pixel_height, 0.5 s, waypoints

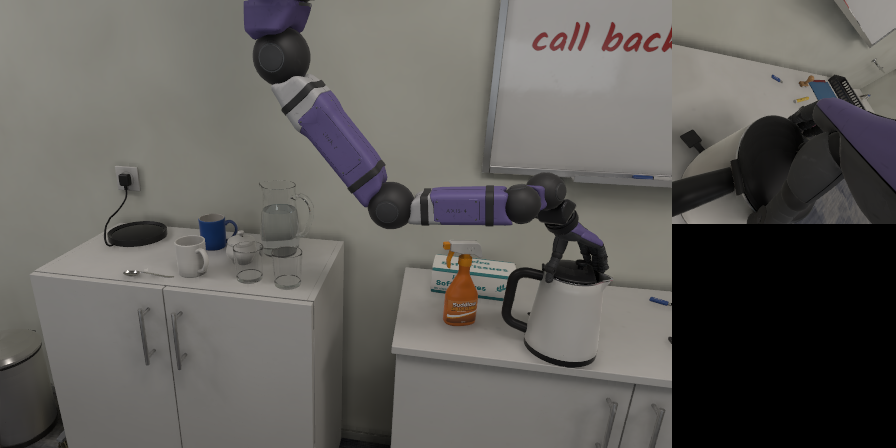R 530 482 1011, 5 100 -5, 91 -3 41, 93, tips 15 -17 119, 22 109 116, 5 108 122, -12 110 116, -29 98 101. Base. Camera 607, 0 35 94, 100 -1 0

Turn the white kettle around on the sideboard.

R566272122496455498500t491530503i500469506m501480502r500498501l500500500 B500500500
